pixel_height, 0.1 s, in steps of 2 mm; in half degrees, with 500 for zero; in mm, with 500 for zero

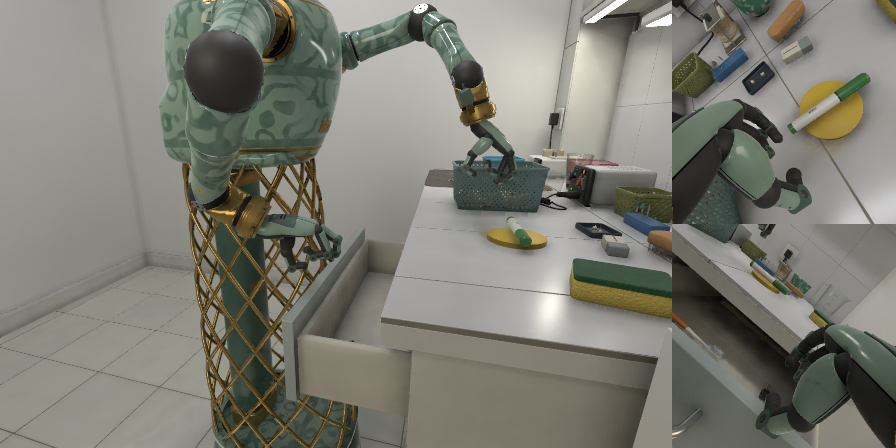R -29 220 515, 37 92 13, 92 -35 -15, 21, tips 13 16 91, 14 62 91, 5 37 62. L 283 114 668, -31 95 -7, -94 -30 17, 20, tips 13 -16 90, 14 -63 91, 6 -36 62. Camera 957, 0 28 96, 100 1 0

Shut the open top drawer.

R291283355497498495500t500500500i500500500m500500500 L482181422t500501500i500500500m500500499
